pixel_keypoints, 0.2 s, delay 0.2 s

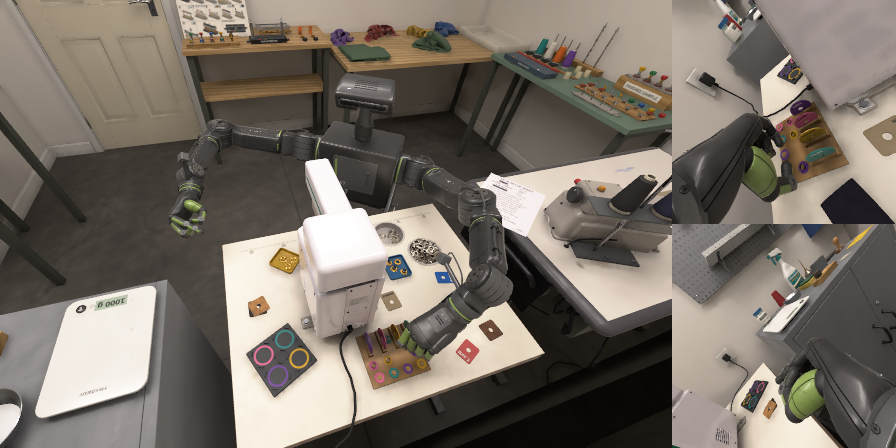R -357 18 795, 75 60 -28, -64 55 -54, 0, tips 21 44 80, 17 48 125, 6 44 74, -10 40 66, -22 39 60. L 187 275 698, -4 71 70, 91 -27 32, 13, tips 17 -27 107, 17 -67 108, 6 -44 74, -10 -40 67, -22 -39 60. Base. Camera 1515, 4 -68 -73

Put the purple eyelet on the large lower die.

R337469501368506501361512501t500500500i500500500m500500501r500500500l500500500 L594641498586675497576682500t500499499i499500500m500500499r500500500l500500500 B500500500
